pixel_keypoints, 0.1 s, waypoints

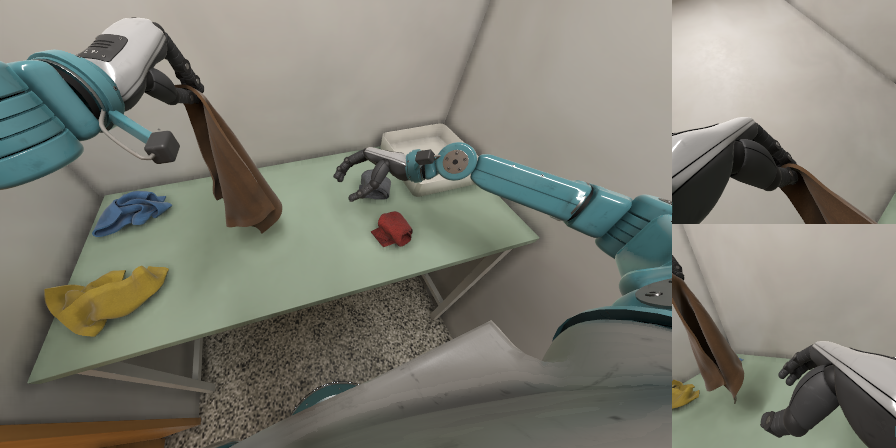R 24 -86 539, -77 59 27, -42 -77 49, 52, tips 15 13 124, 21 81 126, 4 80 125. L -207 -195 347, 6 -13 99, -6 99 13, 0, tips 14 -38 125, 21 -50 126, 5 -51 126. Base. Head -22 52. Camera 1357, 0 -61 -79

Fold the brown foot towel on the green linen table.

R554387498516457504504427498t500500500m500500500 L273213498355308499355286499t504476491i499515494m500507496 E501500
